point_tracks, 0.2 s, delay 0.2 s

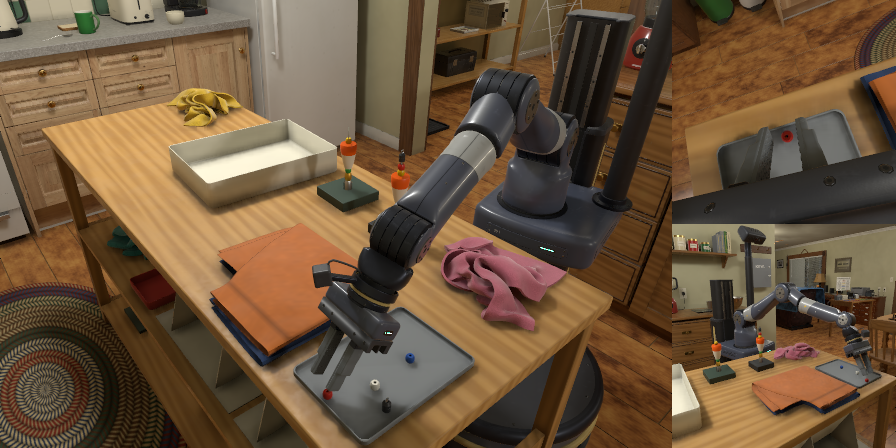R -12 214 743, -45 88 16, -59 -42 68, 27. Base. Camera 621, 0 -85 -52
0: (365.2, 300.9, 0.724)
1: (336.6, 383.5, 0.727)
2: (317.2, 362.8, 0.759)
base: (0.000, 0.000, 0.000)

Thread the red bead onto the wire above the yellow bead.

0: (365.3, 306.1, 0.728)
1: (336.9, 388.3, 0.730)
2: (317.6, 367.5, 0.763)
